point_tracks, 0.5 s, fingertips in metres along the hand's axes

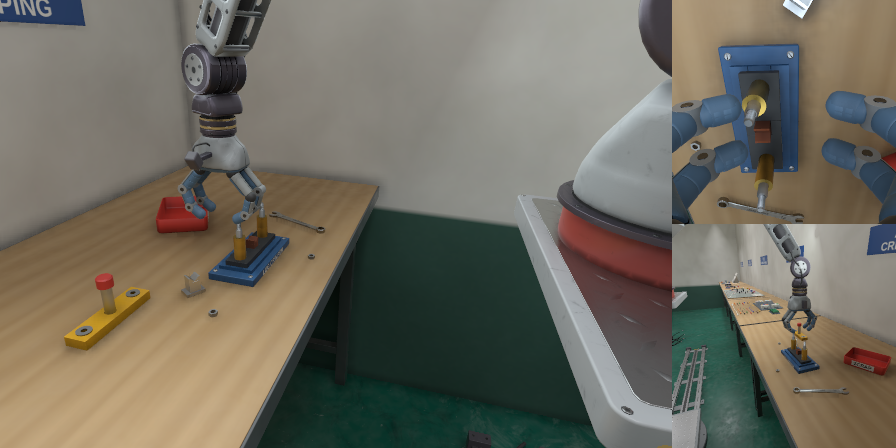R -203 -15 772, -4 92 40, -97 -14 21, 53, tips 18 -34 134, 18 35 134, -18 35 134, -18 -34 134. Base. Camera 416, 4 -92 -40
0: (218.9, 150.0, 0.724)
1: (241.7, 217.7, 0.764)
2: (205.1, 212.3, 0.779)
3 thumb: (0.018, -0.034, 0.134)
4 index: (0.018, 0.035, 0.134)
5 middle: (-0.018, 0.035, 0.134)
6 ring: (-0.018, -0.034, 0.134)
base: (0.000, 0.000, 0.000)

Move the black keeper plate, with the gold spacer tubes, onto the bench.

0: (248.0, 179.6, 0.792)
1: (267.7, 240.3, 0.832)
2: (233.7, 235.0, 0.848)
6 ring: (-0.018, -0.035, 0.133)
